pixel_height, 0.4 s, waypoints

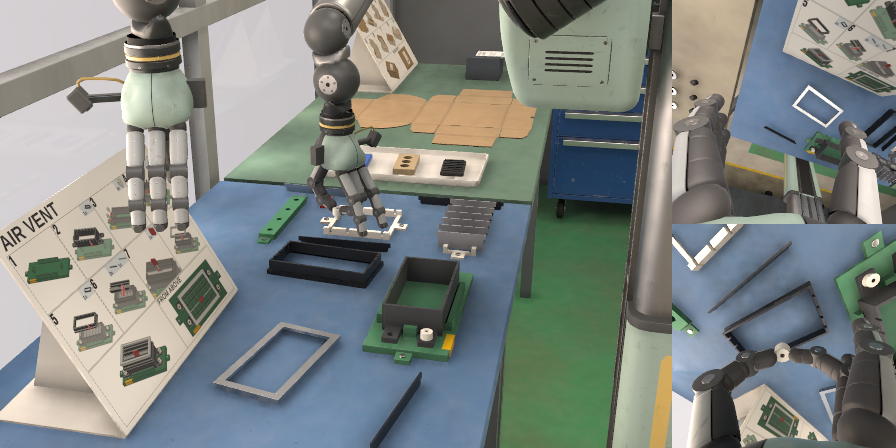R -8 570 1425, -1 100 0, 71 1 -70, 11, tips 0 -17 128, 23 82 144, 0 13 130, -23 78 145. L -201 354 955, 0 100 -1, -6 1 100, 126, tips 0 76 145, 23 -74 147, 0 -74 147, -23 -74 147. Base. Camera 679, -1 38 92, 100 2 0

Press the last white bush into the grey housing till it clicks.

R362242113499493499489t500519488i500500500m500470477r500500500 L166193325 B500500500
